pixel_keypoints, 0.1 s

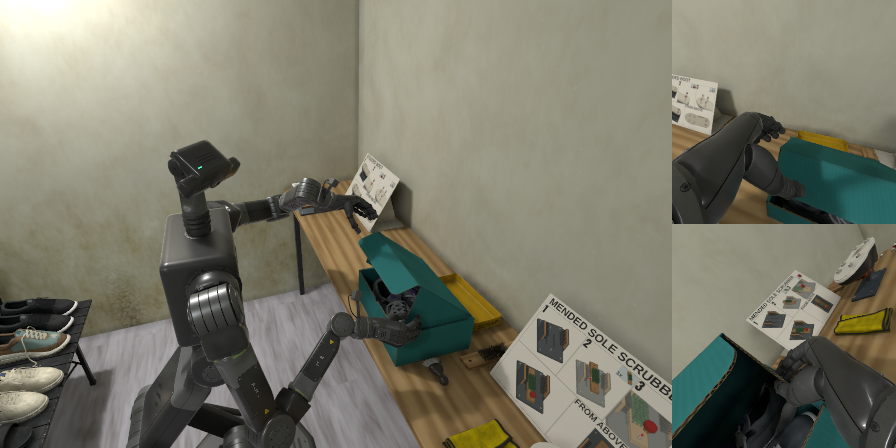R 225 273 1131, 72 -16 68, 69 33 -65, 2, tips 15 39 123, 22 55 125, 5 56 125, -13 56 121, -27 53 109. L 100 -6 1297, 60 80 6, -61 50 -61, 83, tips 15 2 125, 21 -96 126, 4 -96 126, -12 -97 122, -27 -97 106. Base. Camera 1762, -2 -88 -48

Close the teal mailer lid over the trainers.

R551660501574636500578640505t503512496i498487494m499497498r500500500l500500500 L516452476524510485542491476t500499500i500501500m500501500r500500500l500501501 B500500500
